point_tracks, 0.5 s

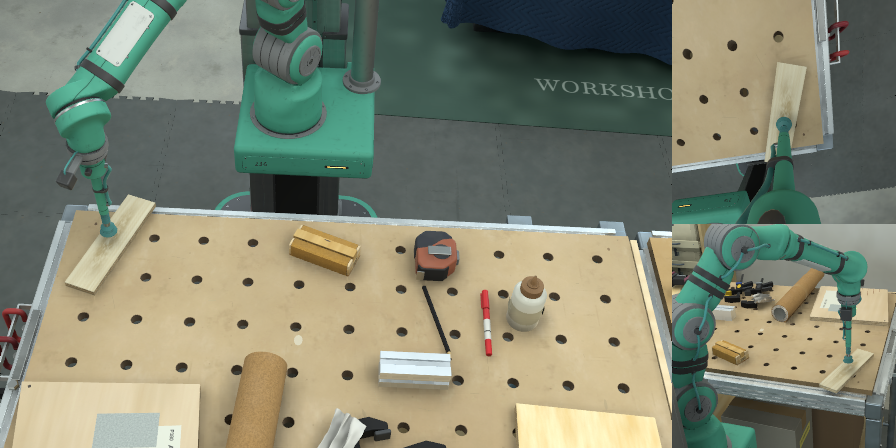R -431 13 1696, -3 66 75, -100 -5 0, 40. Camera 1339, 3 -66 -75
0: (97.0, 186.5, 1.606)
1: (123.5, 230.7, 1.696)
2: (91.9, 229.2, 1.696)

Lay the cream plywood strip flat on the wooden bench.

0: (100.0, 196.4, 1.625)
1: (115.7, 239.1, 1.716)
2: (105.3, 238.6, 1.716)
